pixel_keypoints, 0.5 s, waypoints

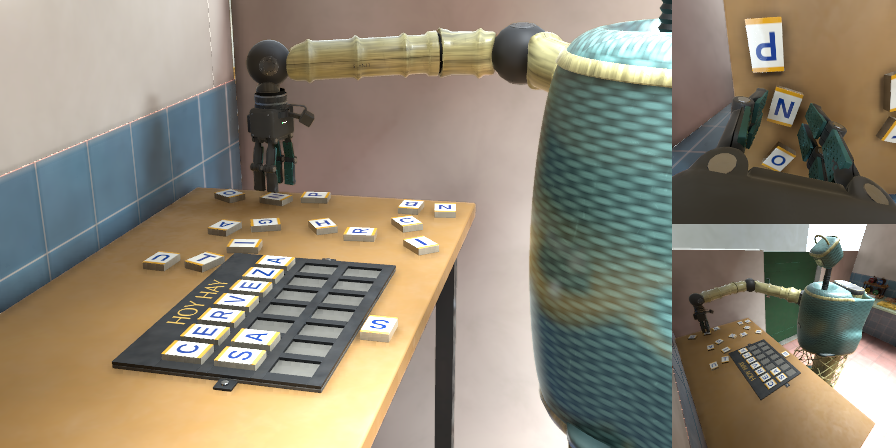R -122 -90 1774, 3 95 31, -48 29 -83, 52. Base. Camera 508, -3 -95 -31

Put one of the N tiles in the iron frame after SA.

R437361504449441504429454504 B500500500
